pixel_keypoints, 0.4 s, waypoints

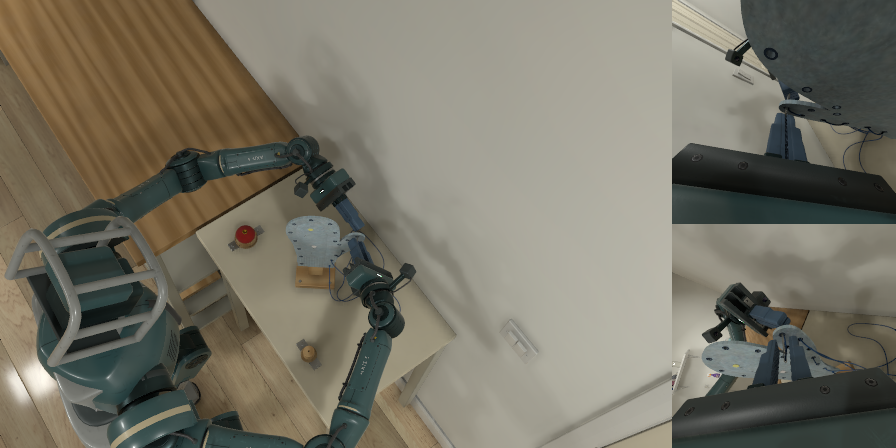R 47 49 1620, -27 -70 66, 69 34 64, 15. L 47 1 1641, 59 81 -3, -45 35 82, 1. Base. Camera 1754, 3 -42 -91

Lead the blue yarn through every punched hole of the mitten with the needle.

R536593500517530503523533497 L489435500519501498521498502 B500500500
